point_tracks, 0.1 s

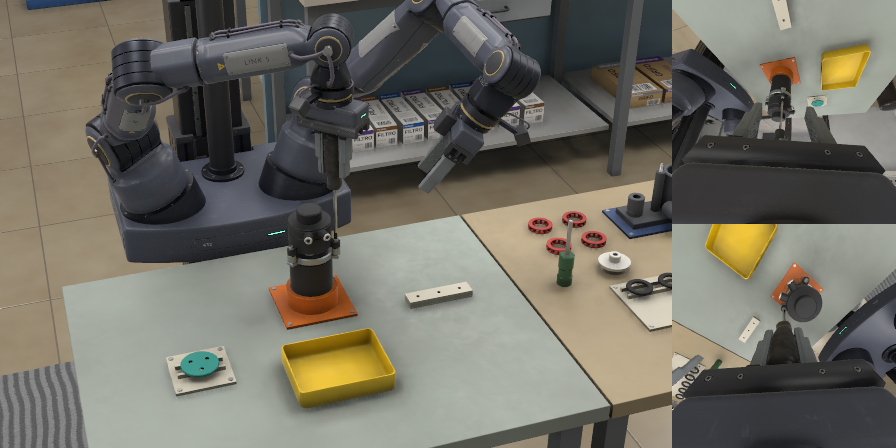R -3 -95 1819, 2 86 52, -86 -24 44, 29. L 151 -82 1817, -56 69 45, -5 52 -85, 61. Base. Camera 1146, -2 -85 -52
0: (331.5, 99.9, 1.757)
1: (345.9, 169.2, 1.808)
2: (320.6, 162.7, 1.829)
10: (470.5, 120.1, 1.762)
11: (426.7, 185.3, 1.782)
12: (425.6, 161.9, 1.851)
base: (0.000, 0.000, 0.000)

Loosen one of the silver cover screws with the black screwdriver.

0: (331.8, 101.9, 1.757)
1: (344.6, 167.8, 1.818)
2: (321.5, 167.2, 1.821)
10: (470.6, 120.1, 1.762)
11: (426.8, 185.4, 1.782)
12: (425.7, 161.9, 1.851)
